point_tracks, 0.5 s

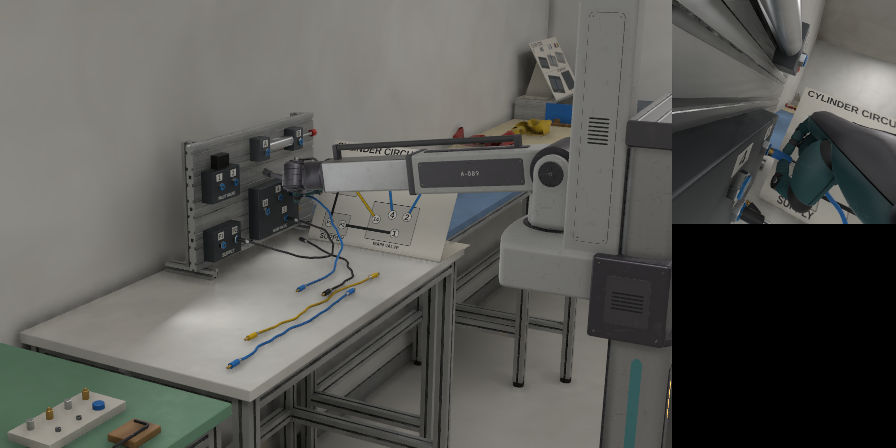R -95 -74 2760, -14 63 76, 44 -65 62, 0, tips 18 37 104, 19 57 104, 7 32 72, -8 28 65, -17 31 57. Base. Camera 809, 0 -96 -27
0: (305.8, 167.2, 2.668)
1: (299.1, 198.7, 2.753)
2: (302.4, 194.1, 2.766)
3: (0.018, 0.037, 0.104)
4: (0.019, 0.057, 0.104)
5: (0.007, 0.032, 0.072)
6: (-0.008, 0.028, 0.065)
7: (-0.017, 0.031, 0.057)
base: (0.000, 0.000, 0.000)

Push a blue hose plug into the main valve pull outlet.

0: (305.2, 166.4, 2.668)
1: (298.5, 198.0, 2.753)
2: (301.8, 193.3, 2.766)
3: (0.019, 0.049, 0.096)
4: (0.022, 0.044, 0.095)
5: (0.007, 0.033, 0.070)
6: (-0.009, 0.029, 0.063)
